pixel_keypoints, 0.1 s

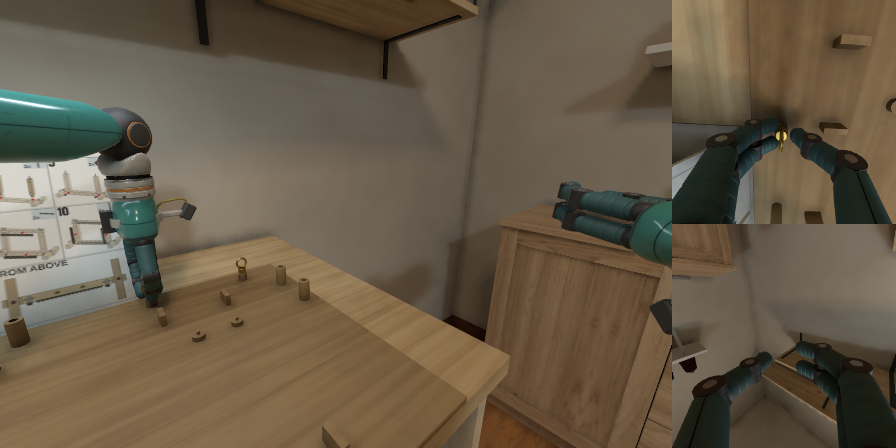R 289 -27 331, 3 -34 94, -100 0 3, 25, tips 0 -22 146, 12 21 147, -12 21 146. L -295 104 468, 0 96 26, 63 20 -75, 11, tips 0 15 145, 12 -13 147, -12 -13 147. Base. Head 0 15. Camera 264, 0 -96 -27

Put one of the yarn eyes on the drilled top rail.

R871525500773462500736462500t500500500i500500500m500500500 L301486500315599508313592492t500495500i500506499m500506499 E500500
